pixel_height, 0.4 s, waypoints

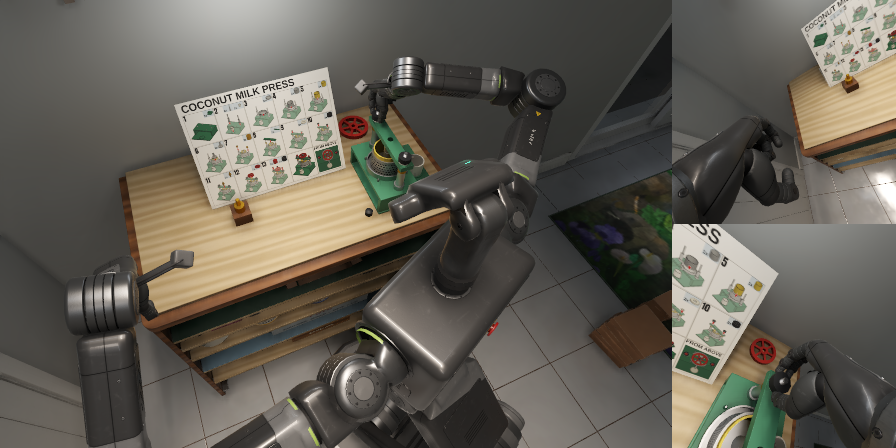R 127 768 879, -1 100 0, -24 0 97, 24, tips 15 27 124, 25 66 126, 6 66 125, -10 41 57, -21 41 52. L -321 657 285, 0 100 0, 59 -1 -81, 21, tips 17 -22 107, 17 -72 108, 6 -43 74, -10 -40 66, -22 -39 60. Base. Camera 977, 1 83 55, 100 -1 0

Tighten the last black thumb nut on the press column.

R377113209499598500485t503526490i496484495m499487495r499501499l500501498 L144296320500500500501t500500500i500500500m500500500r500500500l500500500 B500500500
